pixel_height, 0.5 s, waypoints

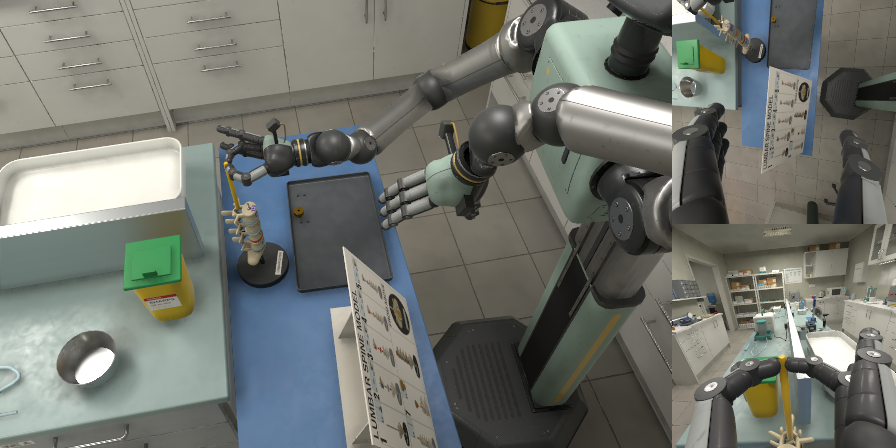R -274 880 846, -99 1 -17, -17 0 99, 3, tips 0 -12 129, 23 88 141, 0 8 131, -23 84 143. L 121 733 586, -28 93 23, 96 25 13, 126, tips 0 76 145, 23 -74 147, 0 -74 147, -23 -74 147. Base. Camera 1274, -3 79 61, 100 4 0

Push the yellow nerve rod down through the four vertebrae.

R230182334500500500497t500506496i500501499m500491495r500505496 L428211541 B500500500
